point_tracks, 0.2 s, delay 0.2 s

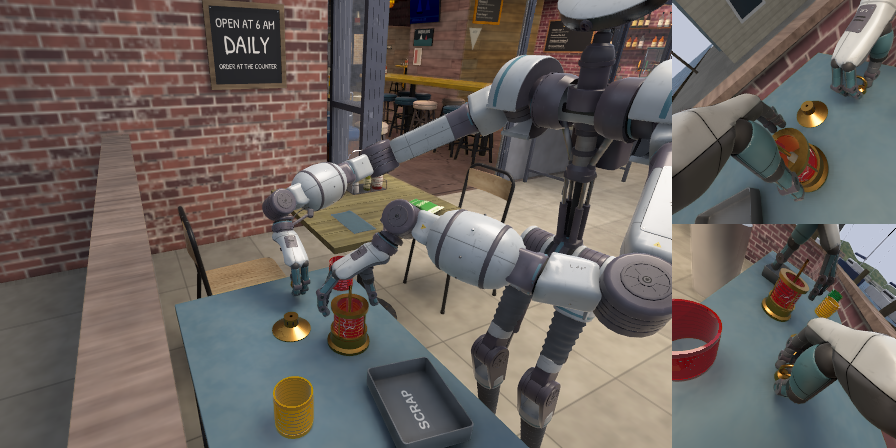R -116 187 1178, -2 92 39, 34 37 -86, 18, tips 22 38 153, 34 75 154, 9 76 154. L 34 195 977, -2 91 41, 96 -9 25, 107, tips 21 5 154, 34 -122 155, 9 -122 155. Camera 694, 2 -91 -41
0: (295.3, 249.7, 1.131)
1: (294.7, 282.3, 1.194)
2: (297.9, 288.7, 1.162)
3: (0.022, 0.038, 0.153)
4: (0.034, 0.075, 0.154)
5: (0.009, 0.076, 0.154)
10: (350.4, 259.3, 0.929)
11: (372.8, 297.9, 0.994)
12: (324.1, 305.4, 0.961)
13: (0.021, 0.005, 0.154)
14: (0.034, -0.122, 0.155)
15: (0.009, -0.122, 0.155)

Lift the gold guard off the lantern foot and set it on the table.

0: (295.2, 249.7, 1.131)
1: (295.3, 283.6, 1.188)
2: (297.2, 287.5, 1.168)
3: (0.023, 0.051, 0.150)
4: (0.033, 0.069, 0.153)
5: (0.008, 0.070, 0.152)
10: (350.8, 259.8, 0.929)
11: (371.7, 298.6, 0.993)
12: (325.9, 305.6, 0.962)
13: (0.022, 0.002, 0.153)
14: (0.034, -0.116, 0.155)
15: (0.009, -0.115, 0.155)
